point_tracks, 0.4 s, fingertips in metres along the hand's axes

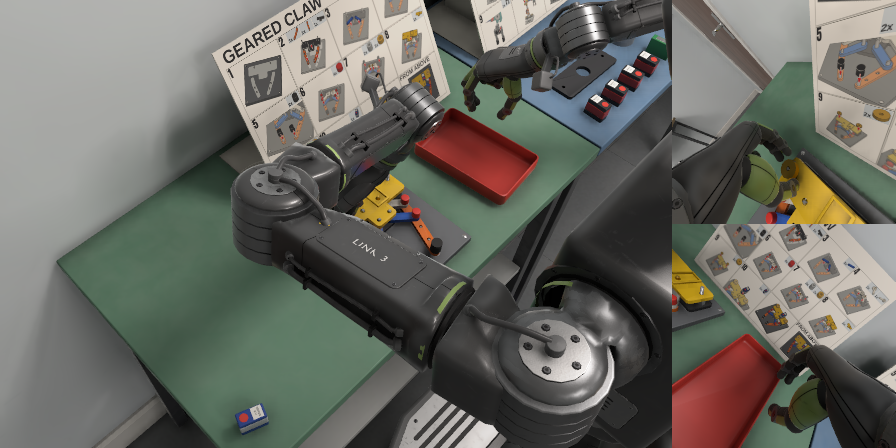R 268 -205 1164, 0 57 82, -86 -41 29, 36, tips 15 21 124, 23 72 126, 7 72 125, -10 40 66, -21 39 60. L 3 -19 1045, -1 57 82, 92 -32 23, 32, tips 15 -23 125, 24 -71 126, 7 -70 126, -10 -40 66, -22 -39 59. Base. Camera 915, 0 -57 -82
0: (501.3, 53.0, 1.065)
1: (502.0, 112.2, 1.156)
2: (472.5, 100.7, 1.172)
3 thumb: (0.015, 0.021, 0.124)
4 index: (0.023, 0.072, 0.126)
5 middle: (0.007, 0.072, 0.125)
6 ring: (-0.010, 0.040, 0.066)
7 little: (-0.021, 0.039, 0.060)
10: (337.8, 162.1, 0.947)
11: (352.0, 206.1, 1.051)
12: (321.6, 216.4, 1.039)
13 thumb: (0.015, -0.023, 0.125)
14 index: (0.024, -0.071, 0.126)
15 middle: (0.007, -0.070, 0.126)
16 ring: (-0.010, -0.040, 0.066)
17 little: (-0.022, -0.039, 0.059)
base: (0.000, 0.000, 0.000)

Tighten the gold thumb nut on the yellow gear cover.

0: (501.3, 53.1, 1.066)
1: (502.0, 112.2, 1.156)
2: (472.4, 100.7, 1.172)
10: (337.9, 162.0, 0.947)
11: (348.1, 207.5, 1.050)
12: (325.9, 214.9, 1.041)
13 thumb: (0.015, -0.030, 0.125)
14 index: (0.024, -0.062, 0.126)
15 middle: (0.007, -0.062, 0.126)
